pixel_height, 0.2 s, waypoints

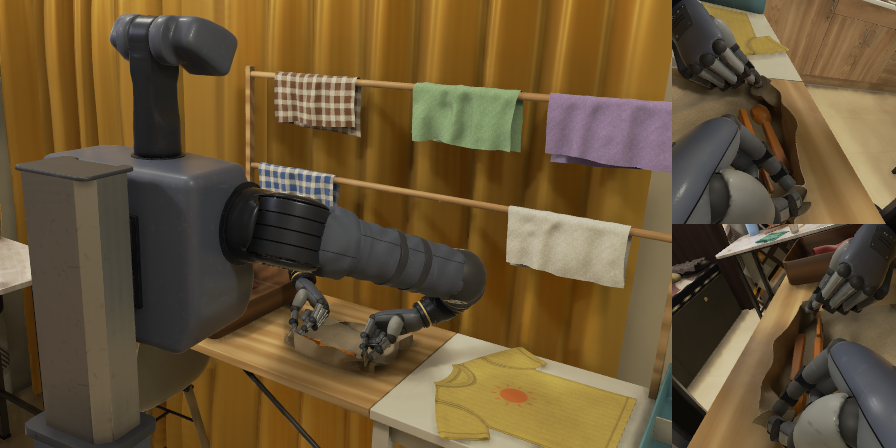R 91 641 1245, -48 59 -66, -81 0 59, 0, tips 15 40 123, 16 55 124, 7 44 65, -10 42 58, -21 41 53. L -64 642 1346, -40 62 -68, -86 0 51, 0, tips 15 -40 123, 16 -55 124, 7 -45 65, -10 -42 58, -21 -41 52. Base. Camera 680, 1 28 96, 100 -4 0

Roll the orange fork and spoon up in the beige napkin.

R369353040t501503499i500497499m500500500r500500499l500500500 L296329038t500498500i500503499m500500500l500500500 B500500500
